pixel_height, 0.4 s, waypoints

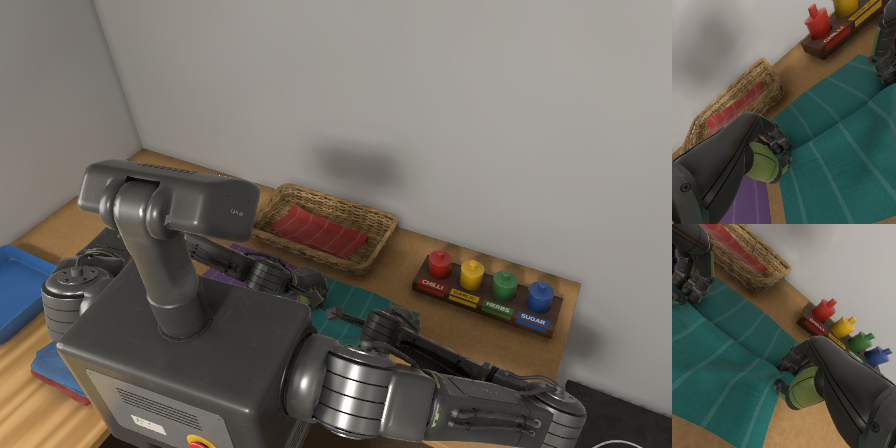R 69 958 694, -3 100 7, 42 -5 91, 11, tips 16 38 121, 21 64 124, 4 64 123, -13 65 122, -28 67 110. L -94 958 799, 6 100 1, -54 4 -84, 3, tips 17 -44 119, 21 -60 123, 4 -64 124, -13 -63 122, -28 -65 110. Base. Camera 971, -3 66 75, 100 5 0

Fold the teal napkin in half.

R389341010501500500489t501513496i500492498m500496500r500496500l500497500 L314305010499500500497t500498500i499504500m500504500r500503500l501504500 B500499500
